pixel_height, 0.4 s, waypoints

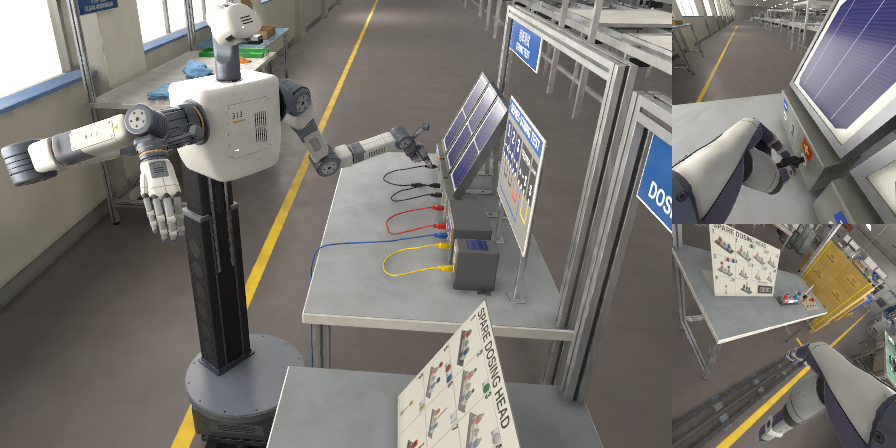R -351 537 1066, 0 100 0, 40 0 -92, 96, tips 15 -12 123, 21 106 124, 4 106 125, -13 107 122, -28 104 102. L 390 806 2138, 61 79 -5, -8 0 -100, 3, tips 16 -34 124, 16 -58 125, 7 -45 63, -10 -43 56, -22 -42 51. Base. Camera 863, 0 45 89, 100 0 0

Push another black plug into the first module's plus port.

R173222325500500501500 L433164056500500500498t505471486i506529485m500500500r500500500l500500500 B500500500
